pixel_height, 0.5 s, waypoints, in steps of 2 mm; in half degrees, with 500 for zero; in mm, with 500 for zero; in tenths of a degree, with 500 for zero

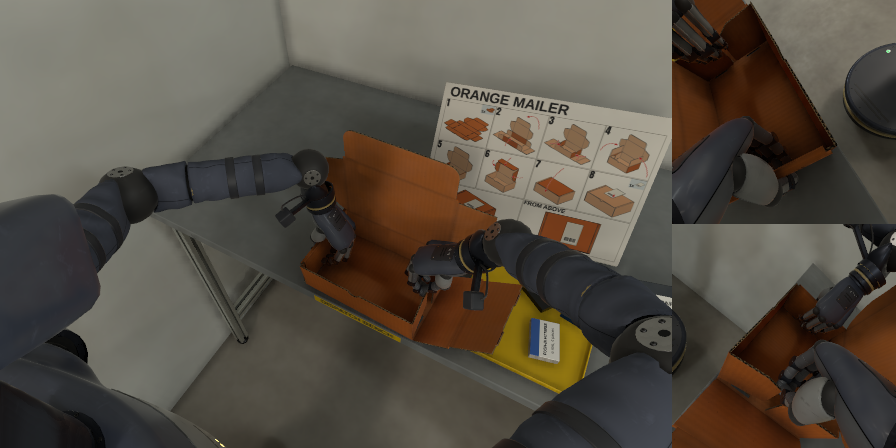R 119 752 435, 0 100 0, -89 0 46, 0, tips 13 52 117, 20 54 122, 4 57 123, -12 57 121, -27 59 110. L -85 786 549, -37 92 9, -81 -37 46, 6, tips 16 -36 124, 20 -54 122, 4 -59 124, -12 -58 120, -27 -55 109. Base. Camera 1675, -6 78 63, 100 7 0

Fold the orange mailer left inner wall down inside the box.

R425291454500500500501t502491507i500509503m500497502r500495500l500495500 L321257440502499505495t504465483i500511496m501509496r500503499l500500500 B500500500
